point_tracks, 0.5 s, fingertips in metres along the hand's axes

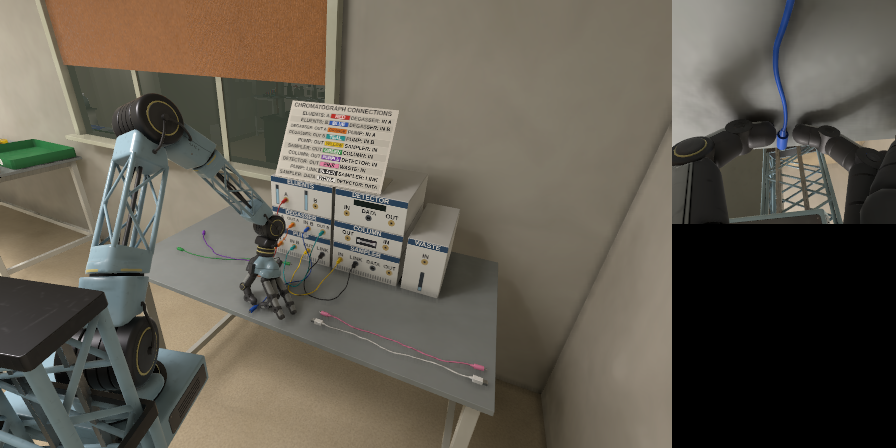R -267 278 1136, -16 98 9, 87 18 -46, 16, tips 0 -20 157, 30 125 157, 0 19 160, -30 122 159. Base. Camera 774, 4 -89 -45
0: (261.8, 270.2, 1.126)
1: (252.8, 302.8, 1.144)
2: (260.9, 306.0, 1.128)
3 thumb: (0.000, -0.020, 0.157)
4 index: (0.030, 0.125, 0.157)
5 middle: (0.000, 0.019, 0.160)
6 ring: (-0.030, 0.122, 0.159)
base: (0.000, 0.000, 0.000)

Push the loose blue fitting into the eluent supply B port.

0: (260.9, 271.6, 1.124)
1: (251.8, 304.2, 1.142)
2: (260.4, 307.6, 1.124)
3 thumb: (0.000, -0.023, 0.160)
4 index: (0.030, 0.126, 0.157)
5 middle: (0.000, 0.018, 0.160)
6 ring: (-0.030, 0.126, 0.155)
